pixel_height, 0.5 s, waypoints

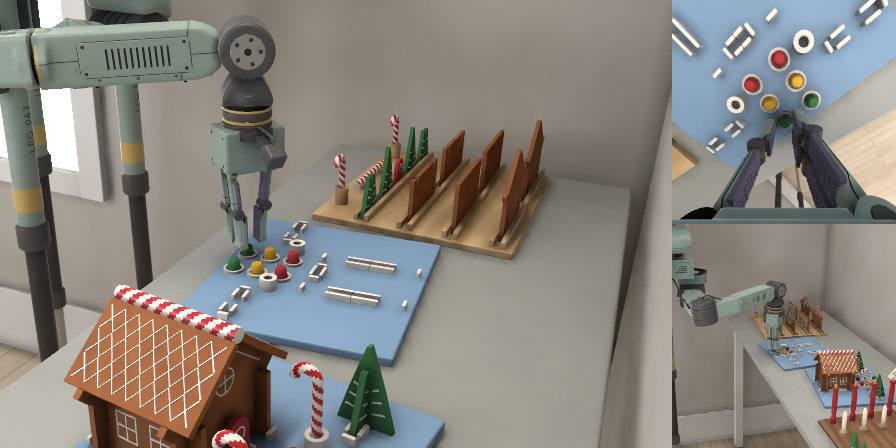R -104 423 932, 0 100 0, -84 0 -54, 21. Base. Camera 474, 1 40 91, 100 -3 0

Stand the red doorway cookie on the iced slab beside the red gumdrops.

R291175105500525500499 B500500500
